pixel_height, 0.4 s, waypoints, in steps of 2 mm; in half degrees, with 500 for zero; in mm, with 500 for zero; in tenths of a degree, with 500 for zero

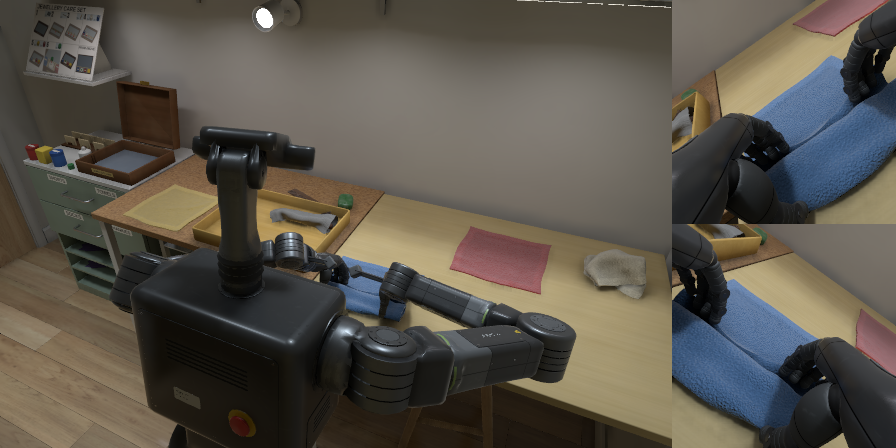R 121 822 905, -14 98 14, 28 -10 96, 58, tips 15 10 125, 21 84 126, 4 84 125, -12 84 122, -28 87 109. L -5 821 966, 20 98 -2, -56 9 -82, 57, tips 15 -11 124, 21 -83 126, 4 -83 125, -12 -84 121, -28 -86 110. Base. Camera 1602, 0 54 84, 100 1 0

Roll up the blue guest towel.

R384298393521500491512t500494500i500506500m500506500r500505500l500504500 L336284394521500490513t500507500i500494500m500493500r500494500l500494499 B500500500
